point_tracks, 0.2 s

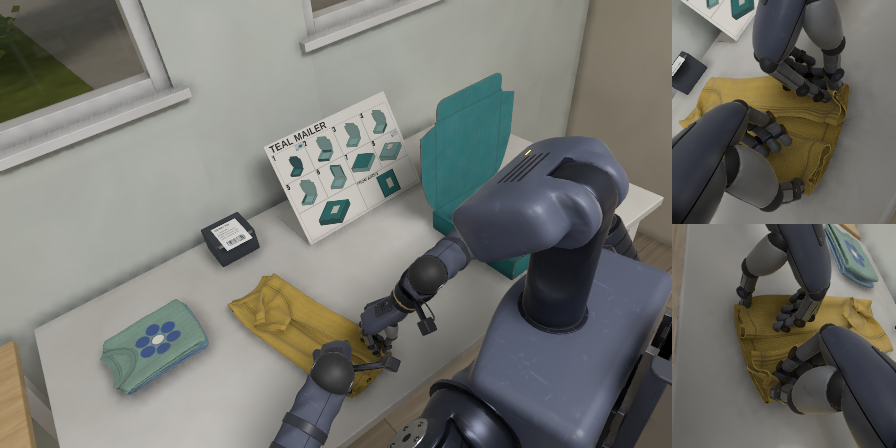R 99 269 1040, 14 76 63, -99 13 6, 0, tips 15 40 125, 21 56 127, 2 53 126, -13 47 122, -28 49 109. L 22 320 1003, 13 73 67, 11 66 -74, 38, tips 15 -20 124, 21 -73 125, 4 -74 125, -13 -74 121, -28 -76 109. Base. Camera 902, -14 -76 -63
0: (376.1, 311.8, 0.964)
1: (385.7, 347.2, 1.039)
2: (376.5, 348.3, 1.040)
3: (0.015, 0.040, 0.125)
4: (0.021, 0.056, 0.127)
5: (0.002, 0.053, 0.126)
6: (-0.013, 0.047, 0.122)
7: (-0.028, 0.049, 0.109)
10: (338.4, 344.3, 0.923)
11: (347.3, 389.5, 0.982)
12: (343.8, 364.5, 1.025)
13: (0.015, -0.020, 0.124)
14: (0.021, -0.073, 0.125)
15: (0.004, -0.074, 0.125)
16: (-0.013, -0.074, 0.121)
17: (-0.028, -0.076, 0.109)
base: (0.000, 0.000, 0.000)

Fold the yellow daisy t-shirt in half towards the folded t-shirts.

0: (376.1, 311.9, 0.964)
1: (385.7, 347.3, 1.039)
2: (376.4, 348.4, 1.041)
3: (0.021, 0.085, 0.098)
4: (0.019, 0.029, 0.114)
5: (0.005, 0.039, 0.118)
7: (-0.028, 0.050, 0.109)
10: (338.5, 345.1, 0.924)
11: (347.5, 390.2, 0.983)
12: (343.9, 365.2, 1.026)
14: (0.021, -0.073, 0.126)
